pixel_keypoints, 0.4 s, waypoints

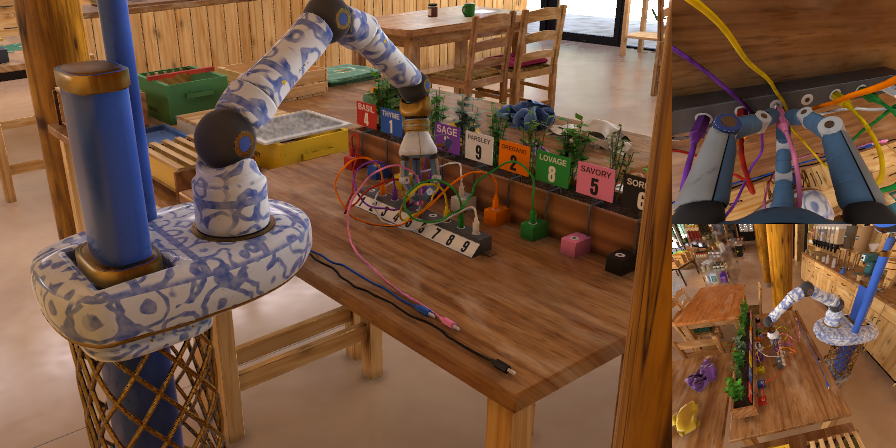R 197 -66 1757, 6 99 9, 3 9 -100, 6, tips 0 -14 145, 8 4 145, -9 4 145. Base. Camera 1505, -4 -92 -38

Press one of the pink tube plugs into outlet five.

R579386502581461511584464493t500530479i463479462m537479463 B500500500
